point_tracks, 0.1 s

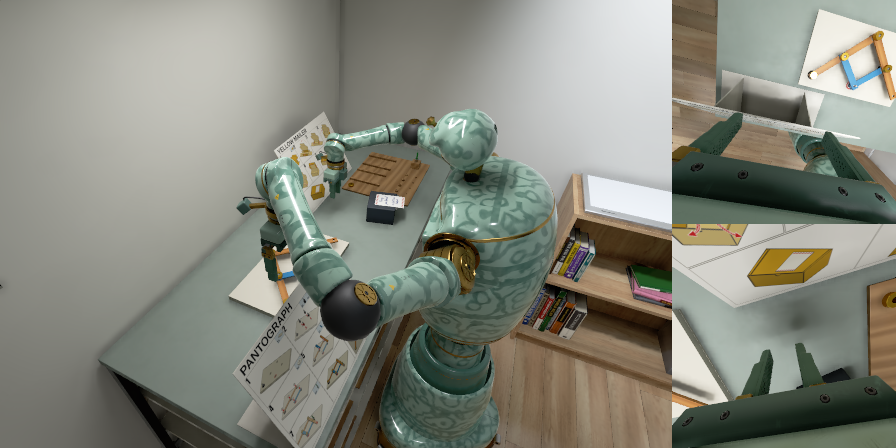R -3 -126 1501, -1 78 62, 47 -55 69, 32. L -110 78 846, -1 78 63, 43 -57 71, 110. Base. Camera 937, 1 -78 -63
0: (334.5, 165.5, 1.426)
1: (331.2, 194.9, 1.483)
2: (337.3, 188.5, 1.519)
10: (282.3, 215.5, 0.770)
11: (300.4, 240.1, 0.892)
12: (270.7, 276.3, 0.800)
base: (0.000, 0.000, 0.000)

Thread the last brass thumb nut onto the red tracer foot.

0: (340.5, 160.4, 1.477)
1: (339.8, 189.3, 1.531)
2: (340.3, 182.5, 1.572)
10: (282.2, 215.5, 0.770)
11: (300.4, 240.1, 0.892)
12: (270.6, 276.3, 0.800)
